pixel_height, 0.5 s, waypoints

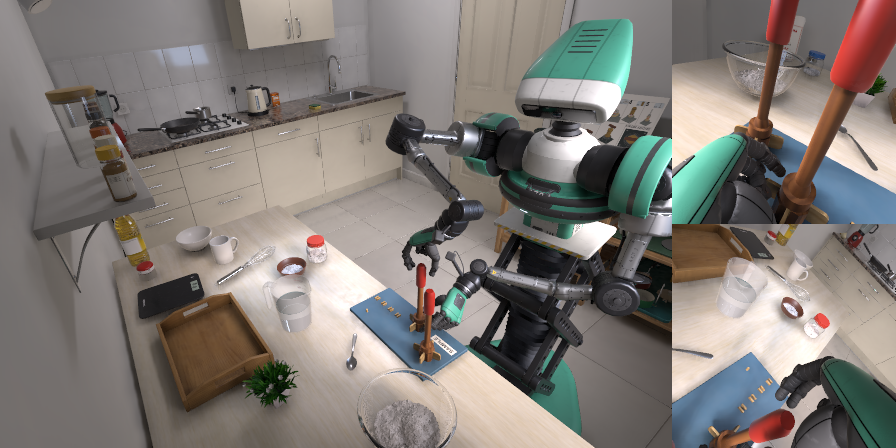R 181 623 826, 1 100 -1, -77 2 64, 47, tips 15 16 124, 24 78 125, 6 78 125, -10 40 66, -21 39 59. L 192 815 826, -75 65 14, 19 1 98, 37, tips 15 -11 124, 15 -83 125, 6 -43 73, -10 -39 64, -21 -39 58. Base. Camera 855, -4 49 87, 100 8 0

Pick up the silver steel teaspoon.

R422250290500500500501t500499500i500501500m500500500r500500500l500500500 L442310089500491495499t500500500i500499500m500500500r500499502l500500501 B500500500
